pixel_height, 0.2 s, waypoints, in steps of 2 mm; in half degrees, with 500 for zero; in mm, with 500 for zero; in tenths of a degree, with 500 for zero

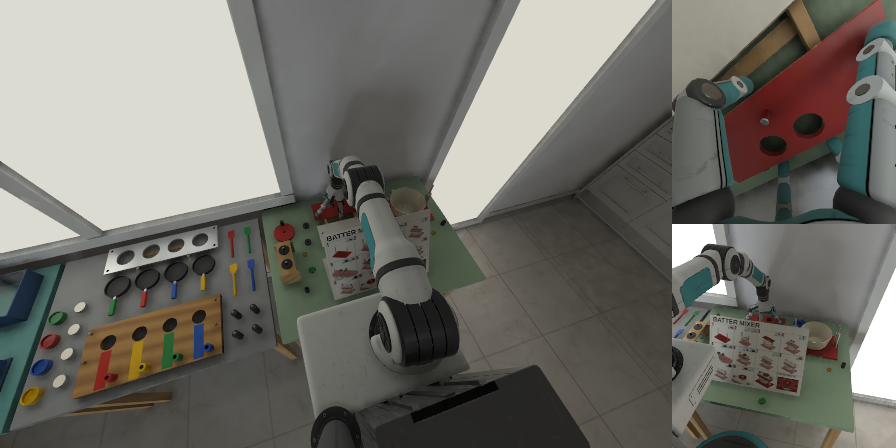R 6 970 765, 0 100 0, -27 0 96, 120, tips 0 -67 147, 111 -36 131, 40 55 147, -40 55 147, -113 -37 129. Base. Camera 1794, 0 83 56, 100 0 0

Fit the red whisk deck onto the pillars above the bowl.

R336204412500500500483t500507500i502499498m493491500r506492500l500500500 B500500500
